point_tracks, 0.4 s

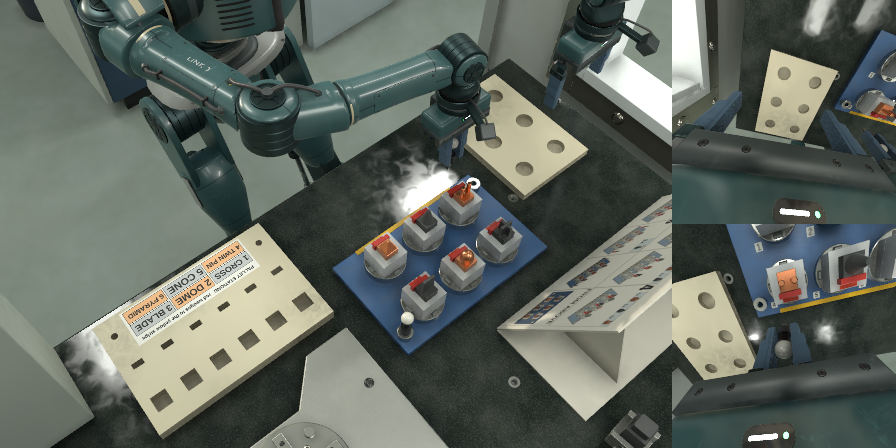R 197 -120 1212, 6 58 81, -79 52 -32, 18. L 406 -241 1205, 3 53 85, -76 56 -33, 110. Base. Camera 1085, -2 -53 -85
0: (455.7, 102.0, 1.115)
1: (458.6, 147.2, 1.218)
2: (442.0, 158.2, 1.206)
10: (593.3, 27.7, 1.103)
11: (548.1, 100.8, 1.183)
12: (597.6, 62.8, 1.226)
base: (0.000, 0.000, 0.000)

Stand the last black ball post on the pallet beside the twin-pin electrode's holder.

0: (489.4, 112.0, 1.127)
1: (486.4, 158.5, 1.227)
2: (477.9, 164.4, 1.221)
10: (593.3, 27.7, 1.103)
11: (548.0, 100.8, 1.183)
12: (597.6, 62.8, 1.226)
